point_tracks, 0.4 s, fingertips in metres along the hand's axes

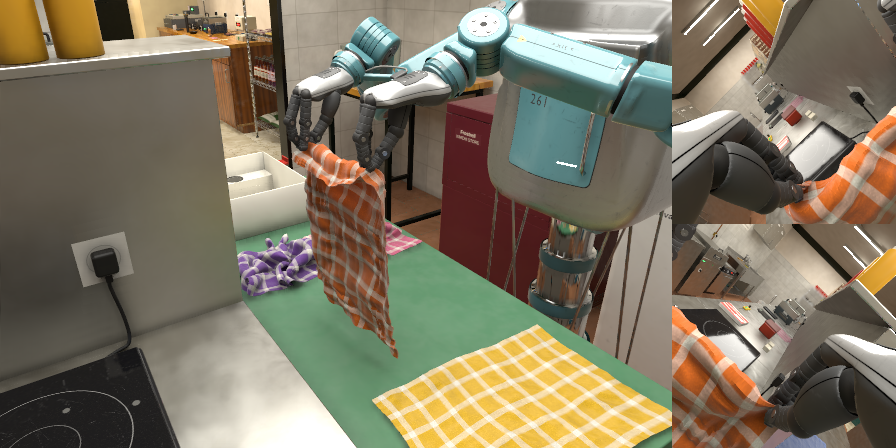R -52 -137 870, -27 94 21, -75 -7 -66, 0, tips 14 37 125, 19 51 126, 5 49 124. L 46 -88 712, -30 92 26, 85 13 51, 0, tips 14 -38 125, 22 -48 125, 5 -48 125. Base. Camera 601, -3 -90 -44
0: (322.6, 70.6, 0.845)
1: (308.7, 143.0, 0.876)
2: (299.3, 141.0, 0.863)
3 thumb: (0.014, 0.037, 0.125)
4 index: (0.019, 0.051, 0.126)
5 middle: (0.005, 0.049, 0.124)
10: (397.3, 73.1, 0.681)
11: (374.0, 160.7, 0.717)
12: (362.2, 157.9, 0.707)
13 thumb: (0.014, -0.038, 0.125)
14 index: (0.022, -0.048, 0.125)
15 middle: (0.005, -0.048, 0.125)
base: (0.000, 0.000, 0.000)

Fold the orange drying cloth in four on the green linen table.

0: (315.2, 83.0, 0.848)
1: (301.3, 154.7, 0.879)
2: (291.8, 152.8, 0.866)
3 thumb: (0.018, 0.062, 0.115)
4 index: (0.020, 0.034, 0.119)
5 middle: (0.005, 0.044, 0.121)
10: (388.3, 88.5, 0.681)
11: (365.2, 175.3, 0.718)
12: (353.3, 172.6, 0.708)
13 thumb: (0.017, -0.056, 0.118)
14 index: (0.020, -0.037, 0.121)
15 middle: (0.005, -0.043, 0.122)
